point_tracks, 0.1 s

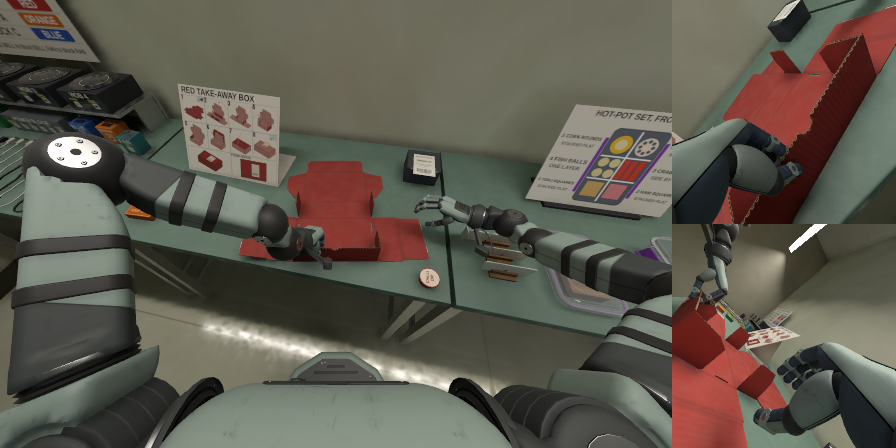R 255 -22 652, -60 21 77, -65 -69 -32, 44, tips 13 11 105, 17 68 105, 3 68 105, -10 68 102. L -48 76 629, 8 63 77, -27 76 -59, 0, tips 15 -34 103, 18 -44 105, 3 -41 102, -10 -37 101. Base. Head 0 54. Camera 1432, 0 -59 -81
0: (465.8, 204.1, 0.560)
1: (428.4, 223.1, 0.662)
2: (416.6, 207.7, 0.642)
3: (0.013, 0.011, 0.105)
4: (0.017, 0.068, 0.105)
5: (0.003, 0.068, 0.105)
6: (-0.010, 0.068, 0.102)
10: (310.8, 223.3, 0.536)
11: (316.7, 253.0, 0.623)
12: (319.0, 247.1, 0.635)
13: (0.015, -0.034, 0.103)
14: (0.018, -0.044, 0.105)
15: (0.003, -0.041, 0.102)
16: (-0.010, -0.037, 0.101)
base: (0.000, 0.000, 0.000)
head: (0.002, 0.942)

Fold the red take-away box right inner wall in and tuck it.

0: (472.6, 216.9, 0.573)
1: (434.8, 232.8, 0.677)
2: (423.4, 218.5, 0.655)
4: (0.017, 0.069, 0.106)
10: (311.0, 225.4, 0.543)
11: (316.5, 254.9, 0.629)
12: (318.8, 249.1, 0.641)
13: (0.019, -0.067, 0.081)
14: (0.016, -0.020, 0.092)
15: (0.004, -0.035, 0.099)
16: (-0.009, -0.034, 0.099)
